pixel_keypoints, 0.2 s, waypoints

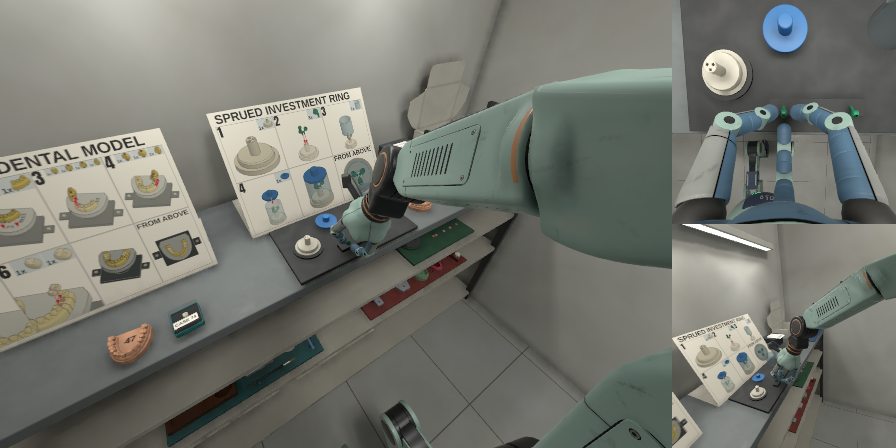R 34 37 593, -25 42 87, 97 12 22, 17, tips 0 -16 147, 15 9 146, -14 9 146. Base. Camera 462, 0 -75 -66

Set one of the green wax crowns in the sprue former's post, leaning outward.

R531491514504524510522527513i500500500m500500500
